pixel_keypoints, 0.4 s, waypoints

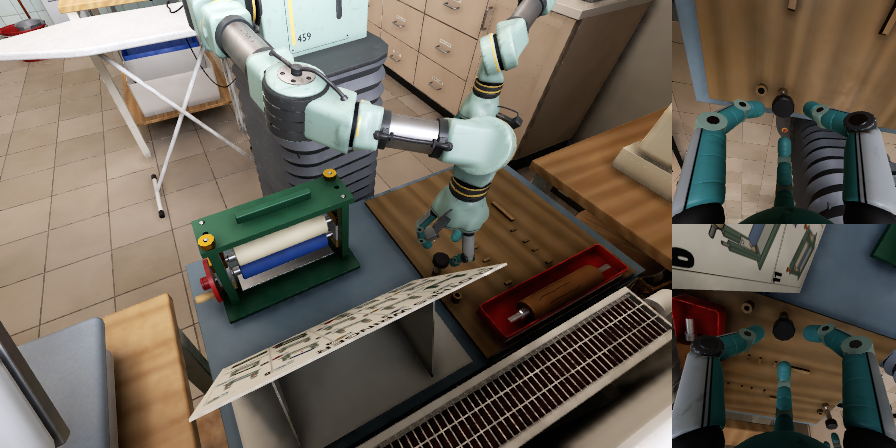R 216 43 667, 2 66 75, -25 -73 64, 51, tips 0 -34 147, 29 17 146, -29 17 146. L 339 -196 877, 2 66 75, -38 70 -61, 52, tips 0 34 147, 29 -17 147, -30 -17 147. Base. Camera 1369, -2 -66 -75

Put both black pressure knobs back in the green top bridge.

R617492552611571547595530544t500500500i500500500m500499500 L639345538624417533629392536t500500499i500500500m500500500 B500500500
